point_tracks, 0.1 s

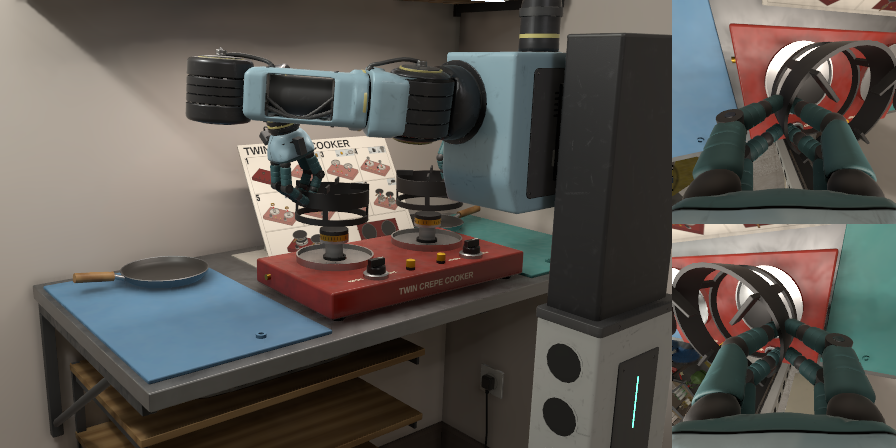R 262 -105 1598, -24 97 6, 78 16 61, 0, tips 18 -5 131, 19 7 130, -19 7 130, -19 -6 131. L -64 -53 1372, 22 90 38, 78 -40 48, 0, tips 18 5 130, 19 -7 130, -19 -7 129, -19 6 130. Base. Camera 464, 1 -97 -23
0: (465.9, 123.4, 1.591)
1: (449.3, 175.0, 1.592)
2: (455.4, 176.8, 1.604)
3: (0.018, -0.005, 0.131)
4: (0.019, 0.007, 0.130)
5: (-0.019, 0.007, 0.130)
6: (-0.019, -0.006, 0.131)
10: (285.7, 136.2, 1.327)
11: (305.6, 193.3, 1.377)
12: (297.2, 197.2, 1.367)
13: (0.018, 0.005, 0.130)
14: (0.019, -0.007, 0.130)
15: (-0.019, -0.007, 0.129)
16: (-0.019, 0.006, 0.130)
base: (0.000, 0.000, 0.000)

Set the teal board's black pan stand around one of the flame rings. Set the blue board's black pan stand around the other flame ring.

0: (465.5, 123.9, 1.588)
1: (448.5, 175.5, 1.588)
2: (454.5, 177.3, 1.601)
3: (0.019, 0.028, 0.105)
4: (0.019, -0.035, 0.089)
5: (-0.019, -0.037, 0.088)
6: (-0.019, 0.038, 0.085)
10: (287.9, 136.7, 1.327)
11: (308.4, 193.4, 1.378)
12: (299.9, 197.5, 1.369)
13: (0.019, -0.028, 0.104)
14: (0.019, 0.036, 0.088)
15: (-0.019, 0.035, 0.090)
16: (-0.019, -0.037, 0.088)
base: (0.000, 0.000, -0.001)
